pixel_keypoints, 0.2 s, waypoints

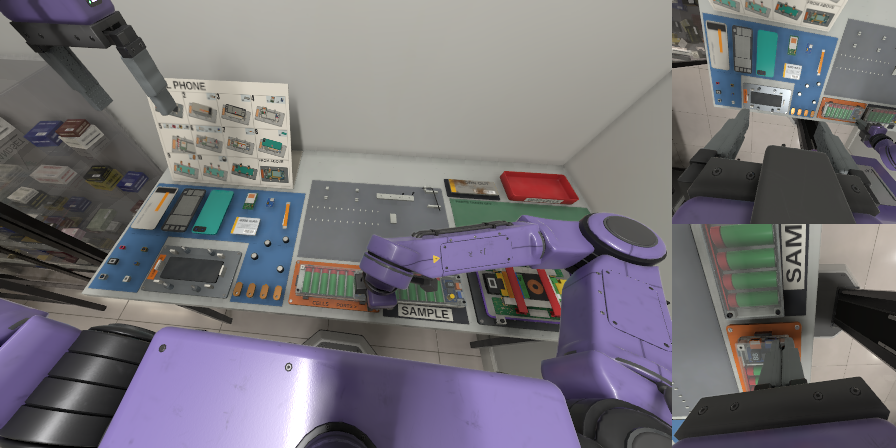R 83 167 523, 0 53 85, 5 85 -53, 5. L -300 -181 327, 0 53 85, 99 10 -7, 94. Base. Head 7 58. Camera 1380, 0 -53 -85

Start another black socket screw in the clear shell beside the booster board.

R542580501533599497535611505 L204142502 B500500500
